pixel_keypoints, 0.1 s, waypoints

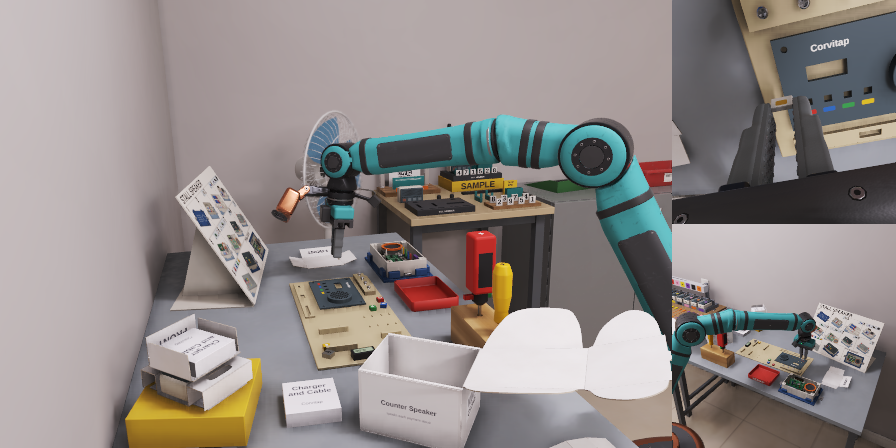R 1 67 1416, -7 97 23, 20 24 -95, 15. Camera 515, -4 -97 -26

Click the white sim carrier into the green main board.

R533462521529530516531534526
